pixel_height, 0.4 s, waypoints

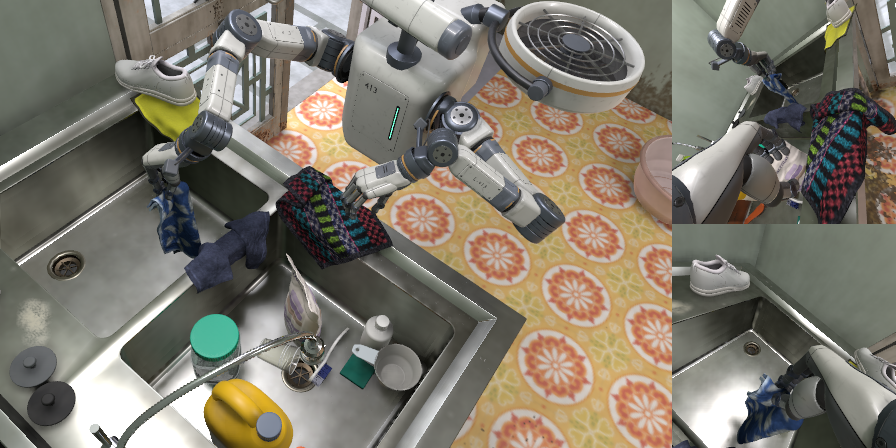R -257 897 715, -6 99 -13, -92 0 40, 2, tips 16 34 125, 21 52 126, 4 51 127, -12 47 122, -28 49 109. L 166 882 704, -9 99 -11, 100 9 3, 36, tips 15 -21 124, 21 -72 125, 4 -72 125, -13 -73 122, -27 -74 109. Camera 1232, 10 80 59, 99 -12 0

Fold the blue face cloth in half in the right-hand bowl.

R155210309500500500498t503535484i498478490m501488493r500500500l500500500 L363206349500501501499t500501500i500500500m500501500r500500500l500500500
